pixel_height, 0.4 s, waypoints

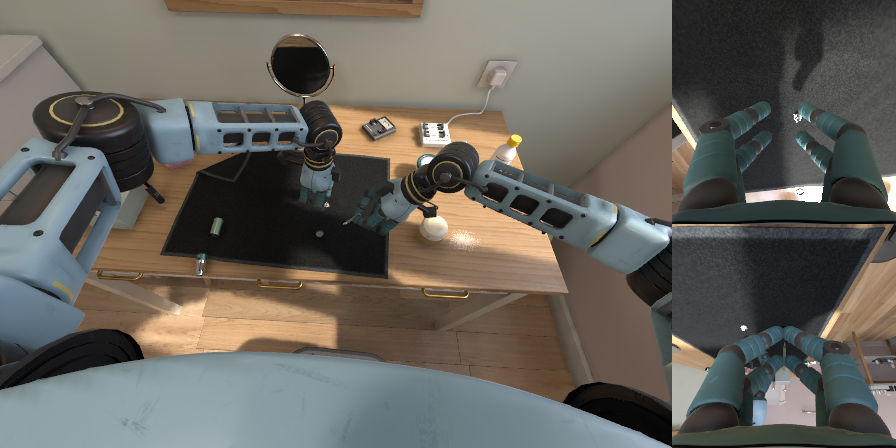R 63 517 307, -56 82 5, -10 0 -100, 0, tips 19 -7 131, 19 6 130, -19 8 131, -19 -8 131. L -46 556 391, -7 100 1, 30 1 95, 28, tips 19 22 131, 19 -22 131, -19 -22 131, -19 22 131. Base. Head 6 60. Camera 618, 0 87 49, 100 0 0

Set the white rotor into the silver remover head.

R364218101t500502499i500497499m500495499r500505499 L319193047501508500500t500500500i500500500r500500500 B500500500
